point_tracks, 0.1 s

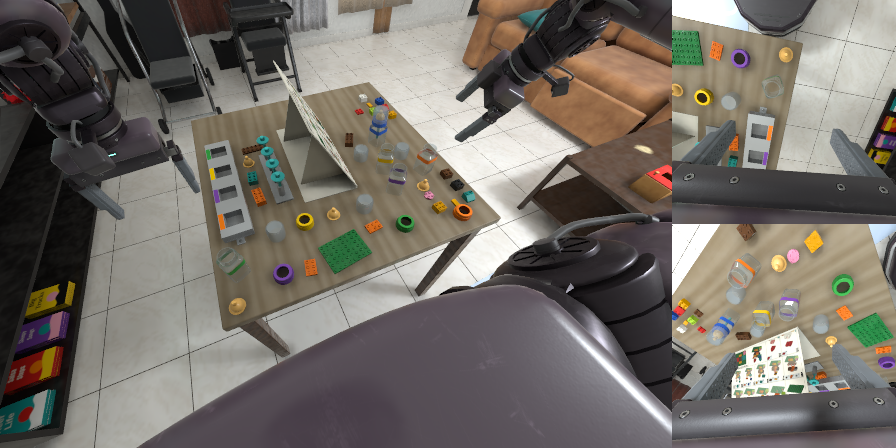R 289 -249 574, -36 27 89, -19 92 -35, 110. L -301 -45 420, 0 57 82, -88 39 -27, 110. Base. Head -28 55. Camera 653, 0 -57 -82
0: (513.7, 72.2, 0.467)
1: (461.7, 93.5, 0.597)
2: (461.2, 137.1, 0.551)
10: (100.4, 135.0, 0.322)
11: (112.1, 210.9, 0.403)
12: (195.5, 182.8, 0.438)
base: (0.000, 0.000, 0.000)
head: (-0.494, 0.966)

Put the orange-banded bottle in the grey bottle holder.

0: (517.2, 80.0, 0.489)
1: (461.1, 94.3, 0.612)
2: (468.2, 141.5, 0.579)
10: (100.2, 135.0, 0.322)
11: (112.0, 210.9, 0.403)
12: (195.3, 182.8, 0.438)
